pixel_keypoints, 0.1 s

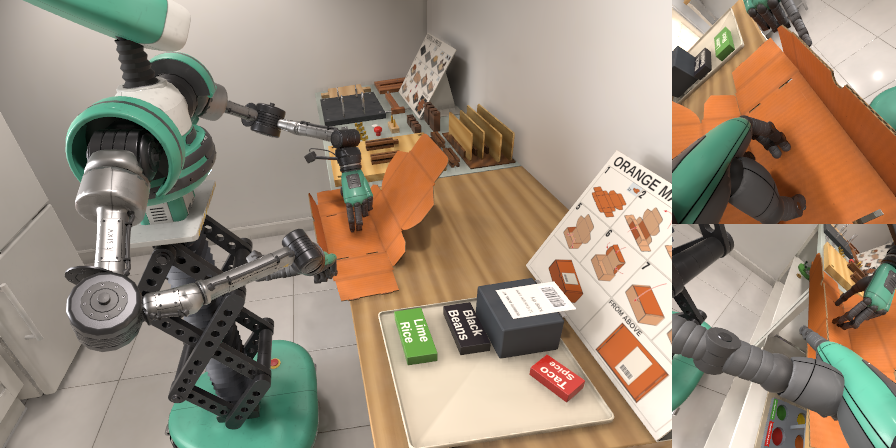R -45 154 999, 14 83 54, 7 -55 83, 77, tips 122 1 31, 27 146 94, 6 40 64, -10 38 58, -21 38 54. L 47 -13 1210, 9 75 66, -17 -64 75, 53, tips 15 -13 124, 24 -82 125, 7 -81 125, -10 -41 66, -22 -39 59. Base. Camera 1549, -12 -83 -54

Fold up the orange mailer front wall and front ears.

R478537493485624481487588482t500501499i500499501m500500500r499501501l500500501 L513445506513484504518507511t500500500i500502500m500500500r500500500l500500500 B500500500
